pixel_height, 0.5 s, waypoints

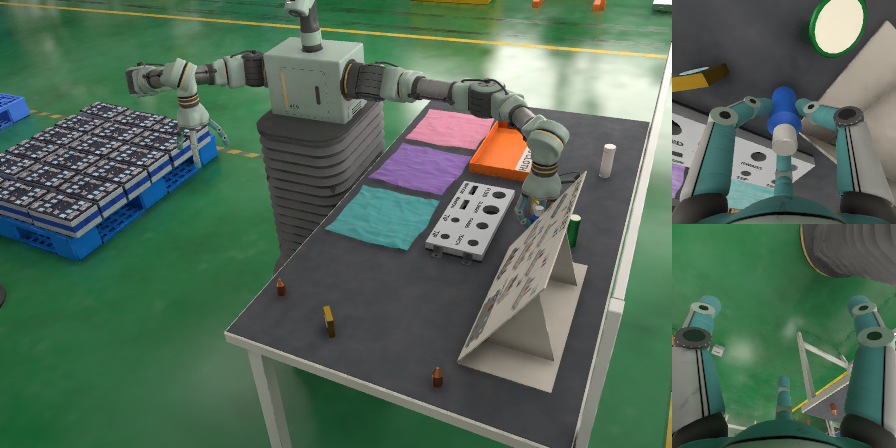R -481 824 1590, 0 100 0, 89 0 -45, 142, tips 0 -82 147, 71 41 147, -71 41 147. L 436 926 1246, 1 100 0, 53 0 -85, 29, tips 0 23 146, 20 -11 146, -19 -11 146. Base. Camera 990, -5 58 81, 100 9 0

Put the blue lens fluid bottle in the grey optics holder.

R200149166500500500500 L531195120499501501485t500488495i484509492m516510492 B500500500
